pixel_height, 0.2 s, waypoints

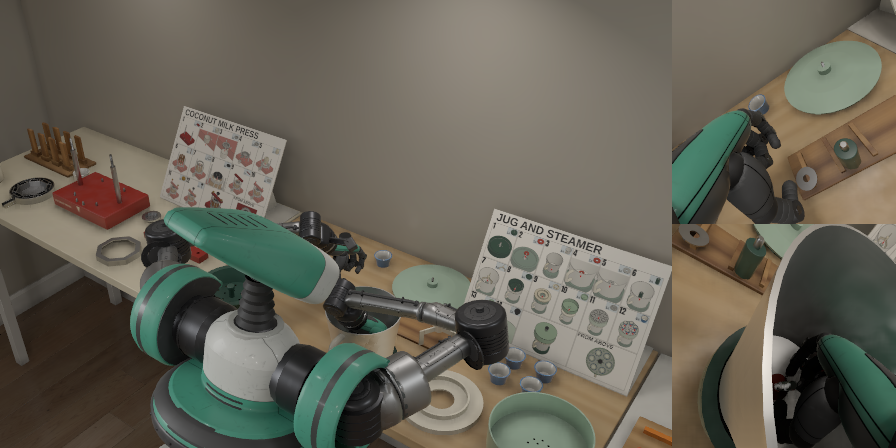R 46 1202 1309, -10 98 -15, 80 17 58, 18, tips 17 24 106, 17 69 107, 7 44 70, -10 41 62, -22 40 56. L 19 1146 1534, 9 99 -8, -61 -1 -79, 26, tips 16 -19 107, 16 -75 108, 6 -44 74, -10 -40 66, -22 -39 60. Base. Camera 1234, -1 54 84, 100 2 0

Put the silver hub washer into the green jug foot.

R364354041500500500501t500500500i500501501m500500500r500500501l500500500 L350280082500500501501t500500500i500500500m500500500l500500500 B500499500
